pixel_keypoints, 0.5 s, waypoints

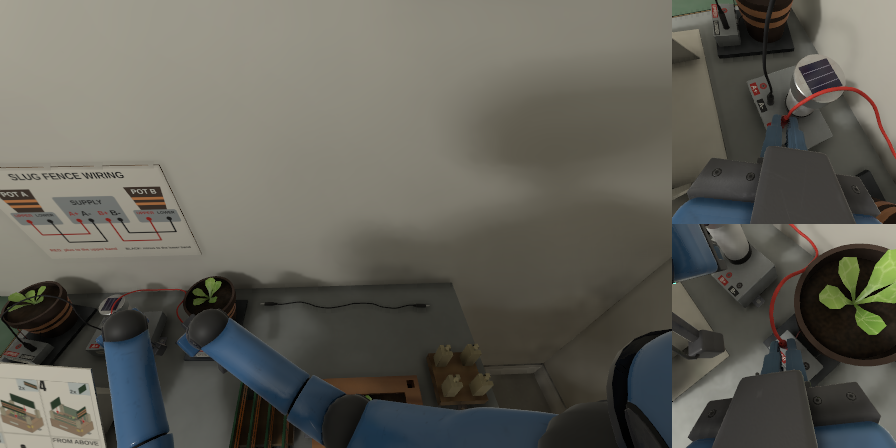R -358 286 764, -49 36 79, 55 -58 60, 11. L -553 278 774, -57 30 76, 51 -59 62, 11. Base. Camera 1682, 0 -72 -69

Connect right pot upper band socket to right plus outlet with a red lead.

R370665521359674523366665514 L293661519295658512287668521 B500500500
